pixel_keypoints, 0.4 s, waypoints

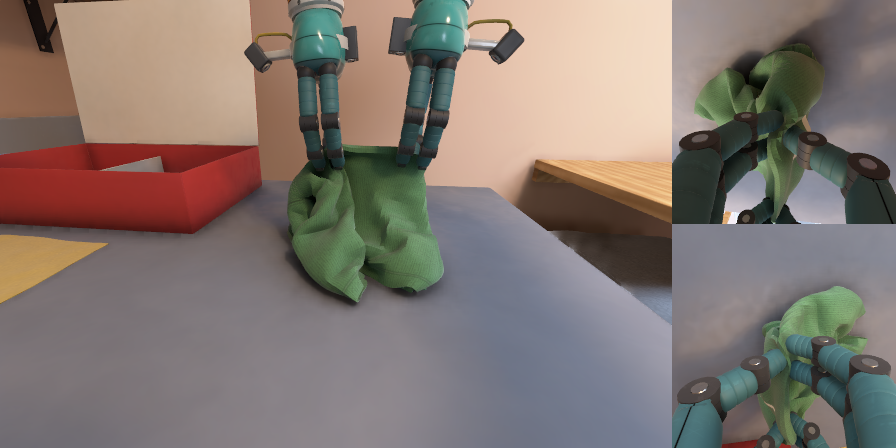R 89 -80 340, -12 95 29, -13 28 -95, 0, tips 0 -6 142, 12 9 145, -12 9 145. L -8 -81 357, 9 96 27, 14 -28 95, 0, tips 0 6 142, 12 -8 145, -12 -9 145. Base. Head 8 22. Camera 966, 0 -93 -37

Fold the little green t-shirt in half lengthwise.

R591275601570428600572431606t500514492i500487494m500487494 L488287617496430596493433601t500486492i500512495m500514494 B500500500 E502499
